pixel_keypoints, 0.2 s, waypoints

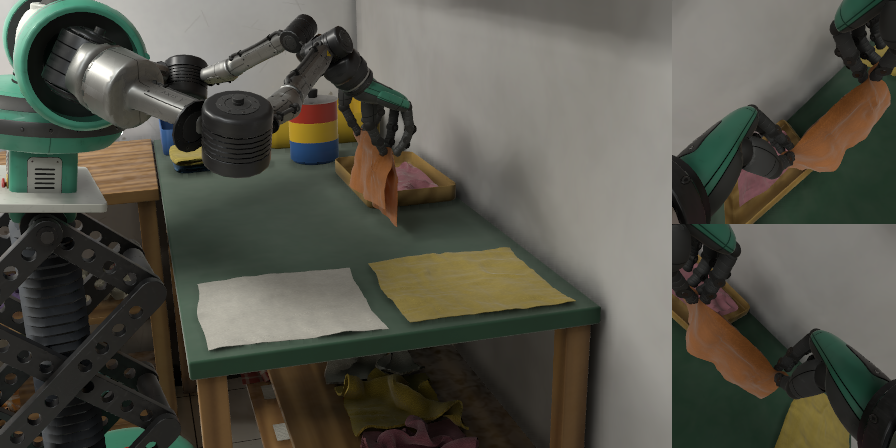R 91 -136 1580, 9 93 36, 89 -23 39, 2, tips 15 39 123, 22 50 126, 4 62 125, -12 51 122, -28 52 109. L 56 -186 1736, 12 95 29, -99 11 3, 0, tips 15 -34 123, 21 -48 125, 4 -51 124, -12 -47 122, -28 -49 109. Base. Camera 533, -4 -95 -31

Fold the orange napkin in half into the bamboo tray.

R536283515539382515546379513t501507498i499493498m500501500r500500500l500501500 L513262513517354513524352513t501494498i499506498m500500500r500499500l500499500
